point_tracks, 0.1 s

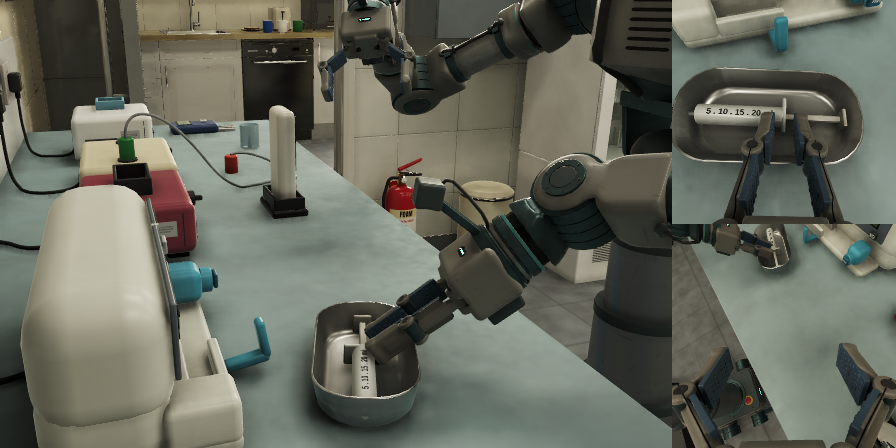R 41 -178 915, -5 88 -48, -97 6 22, 96. L 46 109 642, -77 59 23, 2 -34 94, 18. Base. Camera 1225, 0 -95 -33
0: (367.4, 26.6, 0.972)
1: (407.4, 87.4, 0.902)
2: (323.5, 96.1, 0.927)
10: (487.2, 264.5, 0.615)
11: (382.6, 327.4, 0.660)
12: (384.5, 347.2, 0.624)
base: (0.000, 0.000, 0.000)

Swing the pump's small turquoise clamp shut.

0: (367.6, 26.5, 0.972)
1: (407.6, 87.4, 0.902)
2: (323.7, 96.0, 0.927)
10: (487.7, 259.6, 0.614)
11: (382.8, 323.1, 0.659)
12: (384.8, 342.6, 0.623)
